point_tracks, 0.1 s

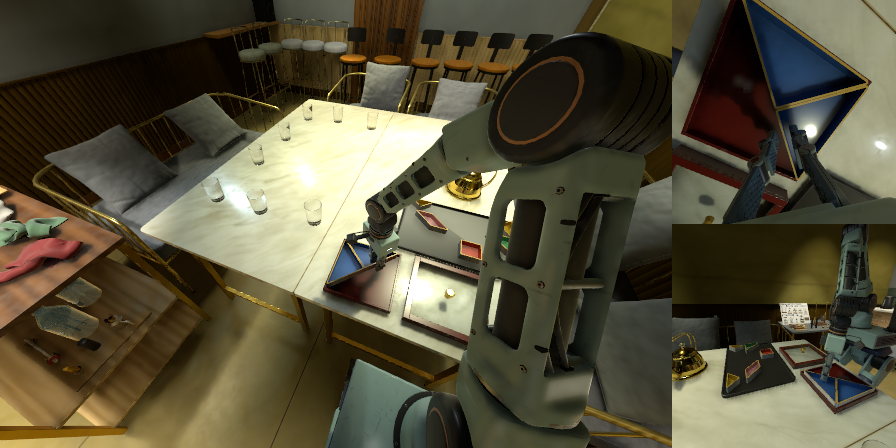R 135 127 745, 8 61 79, -43 -69 58, 22. Base. Camera 677, 0 -67 -74
0: (378.2, 241.4, 0.651)
1: (379.0, 266.2, 0.733)
2: (372.3, 256.3, 0.758)
base: (0.000, 0.000, 0.000)

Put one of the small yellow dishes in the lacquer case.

0: (378.3, 240.9, 0.650)
1: (379.1, 265.9, 0.732)
2: (372.3, 255.9, 0.756)
